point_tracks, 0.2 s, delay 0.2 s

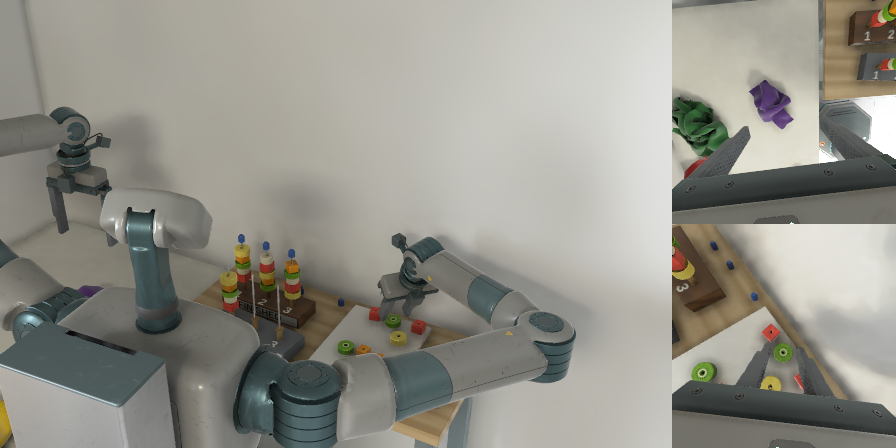R 137 204 1768, -17 52 84, 94 -15 29, 48. L -563 21 1719, -1 87 49, 92 20 -35, 128. Base. Camera 1090, 1 -87 -49
0: (406.7, 287.5, 1.668)
1: (380.2, 313.5, 1.758)
2: (407.2, 308.0, 1.778)
10: (78.1, 184.7, 1.661)
11: (113.0, 239.2, 1.694)
12: (60.7, 225.7, 1.745)
base: (0.000, 0.000, 0.000)

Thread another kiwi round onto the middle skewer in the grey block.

0: (406.4, 294.6, 1.677)
1: (380.1, 320.1, 1.767)
2: (406.9, 314.6, 1.787)
10: (78.3, 184.7, 1.661)
11: (113.2, 239.1, 1.694)
12: (60.8, 225.7, 1.745)
